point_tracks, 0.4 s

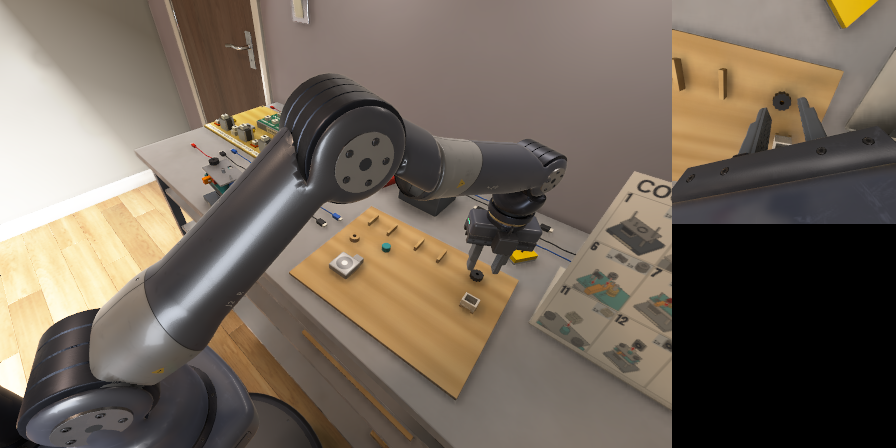R 294 82 610, 0 74 67, 98 13 -15, 36. Base. Camera 522, 0 -74 -67
0: (504.7, 218.7, 0.529)
1: (467.8, 261.8, 0.614)
2: (497.5, 266.0, 0.605)
base: (0.000, 0.000, 0.000)

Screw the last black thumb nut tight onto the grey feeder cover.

0: (498.4, 228.2, 0.546)
1: (463.3, 268.8, 0.631)
2: (492.1, 273.3, 0.622)
